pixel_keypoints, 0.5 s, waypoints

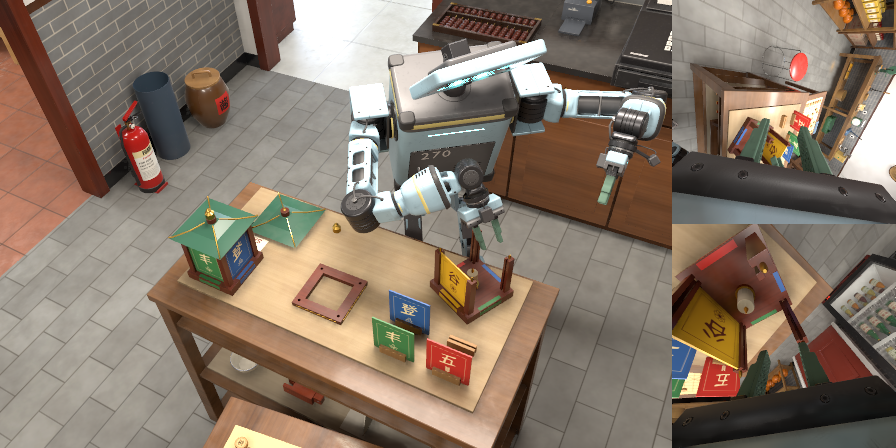R 428 49 1827, 36 87 33, 91 -40 8, 40. L 702 -65 1734, -30 95 11, -42 -3 -91, 40. Base. Camera 1609, -9 -69 -72

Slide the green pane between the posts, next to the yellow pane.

R612483480617540494637534476 L780397500 B500500500
